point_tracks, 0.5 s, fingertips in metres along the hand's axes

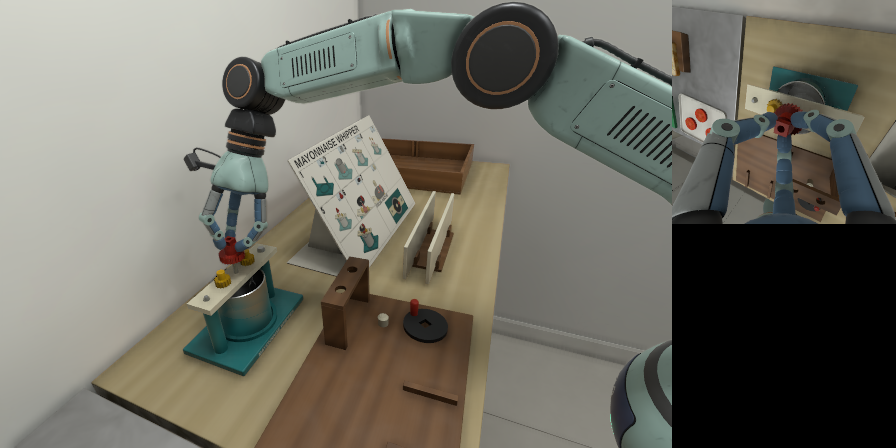R -179 28 617, -22 95 22, 65 -3 76, 19, tips 0 -17 146, 15 9 146, -15 9 146. Base. Camera 498, -6 -88 -48
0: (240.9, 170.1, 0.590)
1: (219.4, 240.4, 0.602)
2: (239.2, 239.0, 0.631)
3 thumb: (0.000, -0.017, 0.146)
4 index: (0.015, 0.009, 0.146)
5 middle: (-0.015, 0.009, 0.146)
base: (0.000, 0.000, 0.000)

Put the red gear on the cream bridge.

0: (244.0, 186.6, 0.604)
1: (226.9, 254.4, 0.623)
2: (238.4, 253.2, 0.640)
3 thumb: (0.000, -0.013, 0.144)
4 index: (0.008, 0.004, 0.143)
5 middle: (-0.010, 0.008, 0.145)
